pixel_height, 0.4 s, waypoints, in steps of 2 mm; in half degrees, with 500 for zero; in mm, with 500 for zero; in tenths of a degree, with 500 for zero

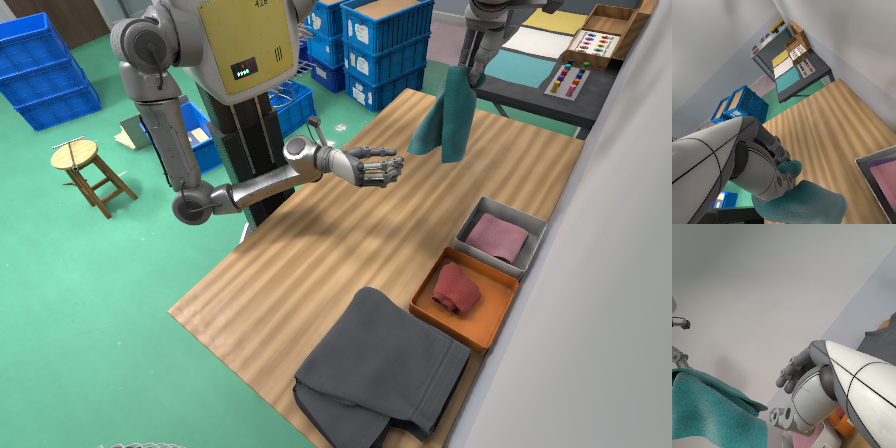R 95 524 609, 98 0 19, 19 -12 -97, 29, tips 15 28 134, 25 73 136, 7 73 136, -11 74 132. L 251 371 663, -14 99 -9, -36 -13 -92, 4, tips 17 -42 133, 24 -60 134, 6 -64 136, -11 -58 132. Base. Camera 1601, -5 78 63, 100 7 0

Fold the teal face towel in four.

R388154538500521500501t500500500i500499500m500499500 L472076615500500500496t501485494i499506498m500507497r500502499 B500500500
